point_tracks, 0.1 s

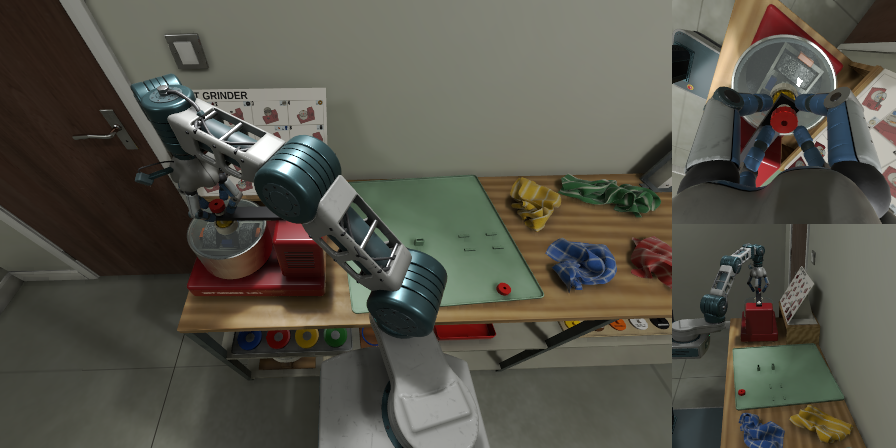R -286 -45 675, 0 61 79, 20 -77 60, 48, tips 0 -33 157, 33 0 157, 0 33 157, -33 0 157. Base. Camera 776, 0 -62 -79
0: (196.2, 165.5, 0.580)
1: (209.2, 214.9, 0.655)
2: (222.1, 194.2, 0.695)
3: (0.000, -0.033, 0.157)
4: (0.033, 0.000, 0.157)
5: (0.000, 0.033, 0.157)
6: (-0.033, 0.000, 0.157)
base: (0.000, 0.000, 0.000)

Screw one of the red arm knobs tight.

0: (195.8, 164.8, 0.579)
1: (216.5, 214.1, 0.654)
2: (214.6, 194.0, 0.693)
4: (0.032, 0.000, 0.157)
5: (0.000, 0.033, 0.158)
6: (-0.033, 0.000, 0.158)
